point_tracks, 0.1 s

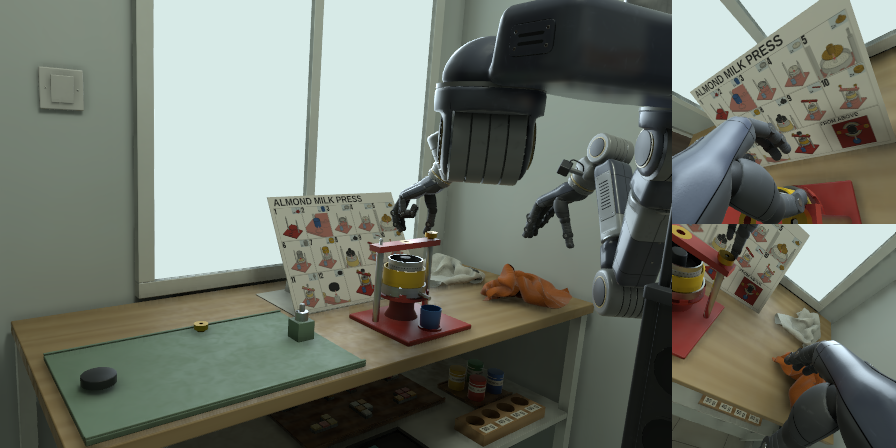R 490 32 1258, -6 98 18, -50 -18 85, 96, tips 15 -12 123, 21 106 124, 4 106 125, -13 107 122, -28 104 102. L 196 11 1349, -6 98 17, 86 14 -49, 47, tips 19 -19 124, 24 -81 125, 7 -81 125, -10 -40 66, -21 -40 59. Base. Camera 452, 6 -98 -18
0: (553.5, 185.2, 1.237)
1: (568.5, 242.1, 1.208)
2: (526.9, 232.0, 1.307)
3: (0.015, -0.012, 0.123)
4: (0.021, 0.106, 0.124)
5: (0.004, 0.106, 0.125)
6: (-0.013, 0.107, 0.122)
7: (-0.028, 0.104, 0.102)
10: (418.0, 179.0, 1.328)
11: (426.6, 229.2, 1.333)
12: (401.6, 225.4, 1.365)
13: (0.019, -0.019, 0.124)
14: (0.024, -0.081, 0.125)
15: (0.007, -0.081, 0.125)
16: (-0.010, -0.040, 0.066)
17: (-0.021, -0.040, 0.059)
base: (0.000, 0.000, 0.000)

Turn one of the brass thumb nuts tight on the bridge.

0: (553.7, 185.2, 1.236)
1: (568.7, 242.1, 1.208)
2: (527.1, 231.9, 1.307)
10: (419.3, 179.5, 1.328)
11: (430.3, 230.1, 1.329)
12: (400.5, 225.6, 1.368)
13: (0.017, -0.006, 0.124)
14: (0.024, -0.082, 0.125)
16: (-0.010, -0.041, 0.066)
17: (-0.022, -0.040, 0.058)
base: (0.000, 0.000, 0.001)
